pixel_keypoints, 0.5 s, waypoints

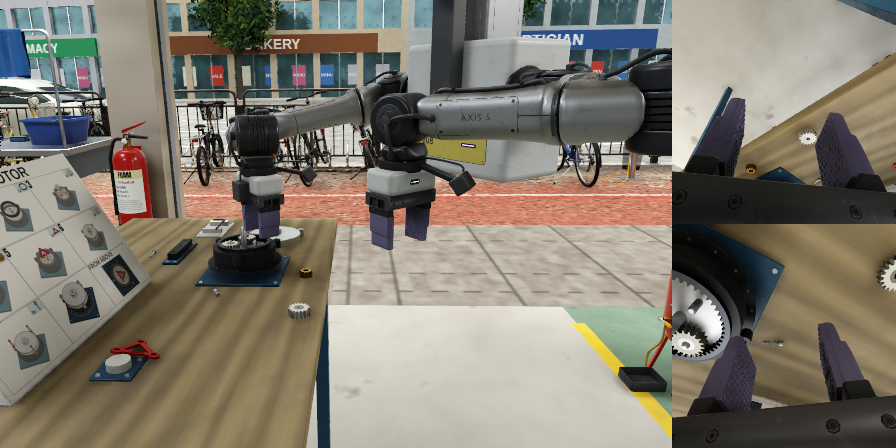R -142 6 971, 1 96 27, 57 22 -79, 54. L 96 16 775, 0 96 28, -80 17 -58, 60. Base. Camera 399, -1 -96 -27

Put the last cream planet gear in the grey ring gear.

R464434406455528409477542409 L567398494545524494582510494 B500500501
